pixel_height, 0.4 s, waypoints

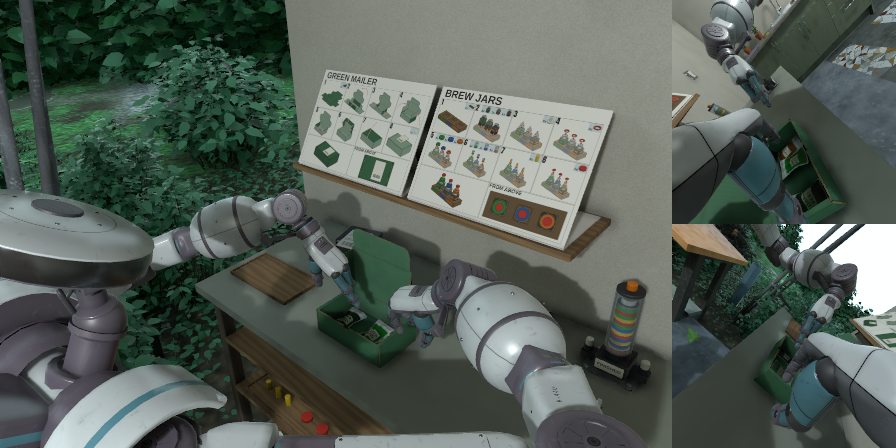R 117 777 931, 4 97 24, -74 -13 66, 25, tips 21 27 153, 22 89 155, 9 55 93. L -49 778 1112, 16 97 16, -70 -1 71, 85, tips 21 14 152, 22 -129 153, 9 -54 93. Camera 918, -3 46 89, 100 7 0

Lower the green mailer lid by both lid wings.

R409319161500500500496t500503500i501494500m500499499 L324277169496509495489t500491501i500504501m500500499
